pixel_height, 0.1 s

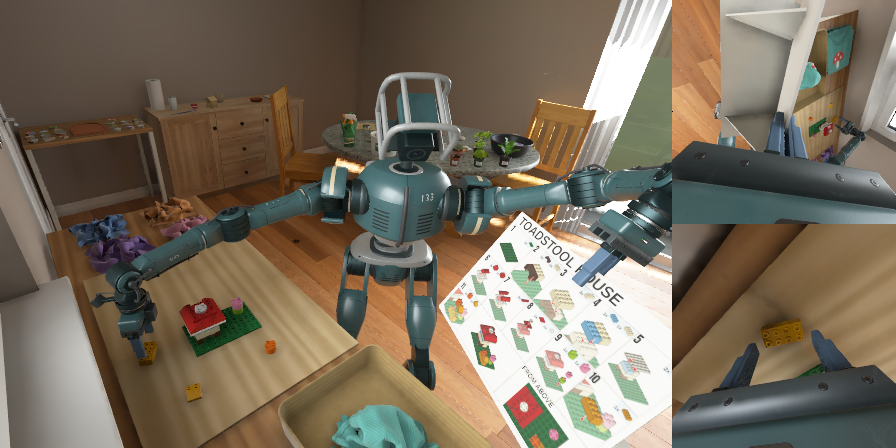R -472 765 684, 1 100 0, -20 0 98, 74. L 451 398 518, -49 87 -8, -85 -50 -15, 3. Base. Camera 828, 2 50 87, 100 -3 0

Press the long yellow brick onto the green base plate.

R144343052500500500500 L583278431500500501497 B500500500
